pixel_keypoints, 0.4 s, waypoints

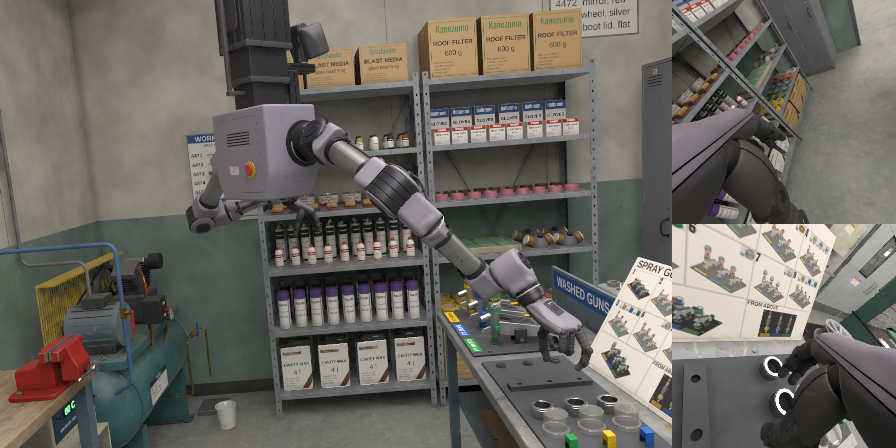R 493 294 1182, 7 99 13, 72 4 -69, 56, tips 15 11 124, 24 82 125, 5 82 125, -11 40 66, -27 38 60. L -115 30 2169, 8 99 13, -76 14 -64, 96, tips 15 12 123, 26 -105 124, 5 -106 125, -16 -106 122, -40 -102 103. Base. Camera 583, -8 -99 -13

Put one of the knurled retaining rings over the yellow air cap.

R736653454717730455758742453t500500500i500500500m500501500r500500499l500500500 L468465500459513500482507500 B500500500
